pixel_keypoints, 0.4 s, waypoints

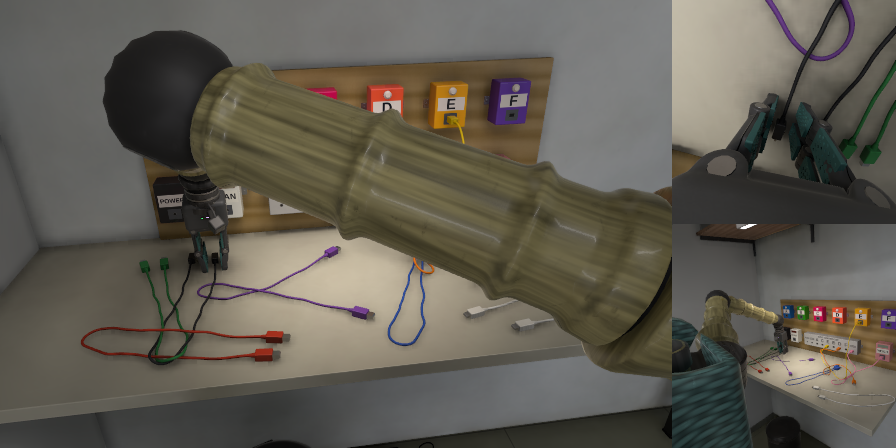R -255 70 1015, 0 83 56, -97 12 -19, 27. Base. Camera 527, -3 -90 -44

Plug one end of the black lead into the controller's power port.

R369476501387547500369551502 B500500500
